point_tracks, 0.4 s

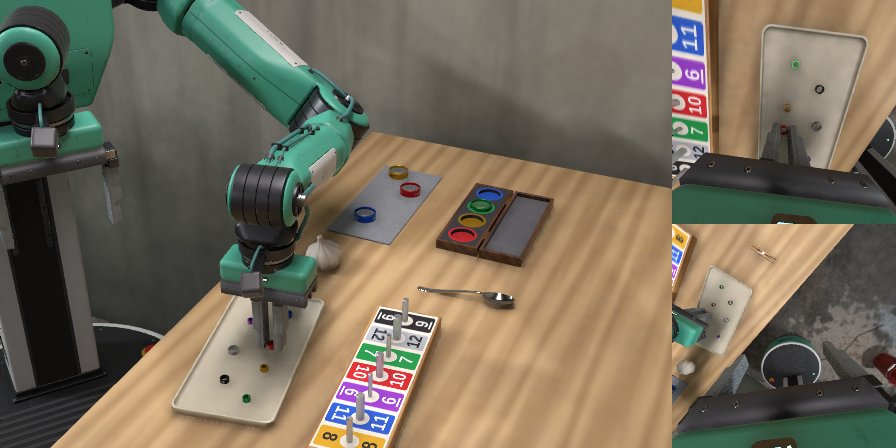R -311 -1 1054, 0 86 51, -89 23 -40, 110. L -83 146 1190, 0 86 51, -95 -15 26, 12. Camera 764, 0 -86 -51
0: (43.9, 125.8, 0.993)
1: (116.8, 209.5, 1.080)
2: (1.6, 236.2, 1.029)
10: (267.0, 258.1, 1.129)
11: (259.0, 334.8, 1.194)
12: (282.2, 339.5, 1.186)

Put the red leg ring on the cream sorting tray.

0: (43.8, 125.7, 0.994)
1: (116.8, 209.4, 1.080)
2: (1.6, 236.1, 1.029)
10: (267.5, 268.4, 1.139)
11: (260.7, 344.7, 1.203)
12: (281.1, 348.8, 1.195)
